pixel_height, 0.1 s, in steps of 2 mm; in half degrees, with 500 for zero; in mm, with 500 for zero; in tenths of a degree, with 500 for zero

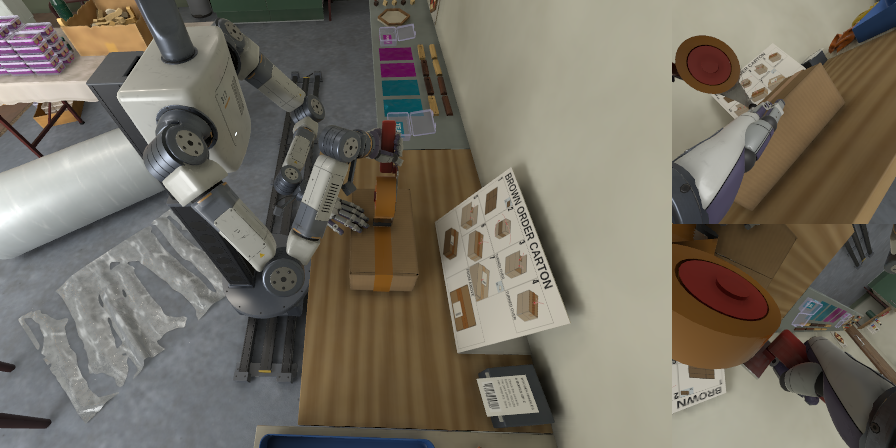R 162 592 623, 99 14 7, -14 66 74, 0, tips 44 71 95, 19 31 79, 6 29 77, -8 26 76, -18 28 79. L -33 863 568, 37 91 -19, -80 42 42, 32, tips 56 -104 74, 27 -145 94, 4 -155 99, -18 -147 95, -40 -123 84. Base. Camera 1719, -4 82 56, 100 5 0

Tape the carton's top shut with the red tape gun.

R408141560498500500500t499514485i500500498m501502498r500500499l504497493 L338230423502500505485t500500500i499508509m502506507r500506507l500502502 B500500500
